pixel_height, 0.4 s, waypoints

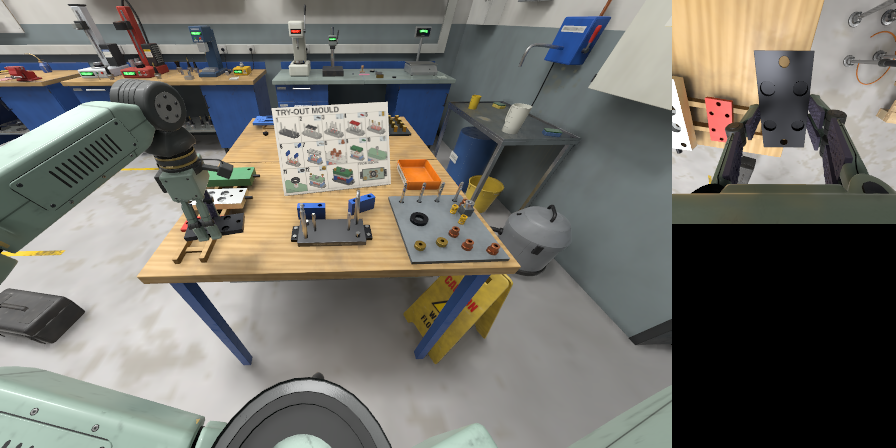R -286 345 378, 0 100 1, 23 1 -97, 58. Base. Camera 494, 0 68 74, 100 0 0

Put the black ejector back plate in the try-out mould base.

R235219181500488499490
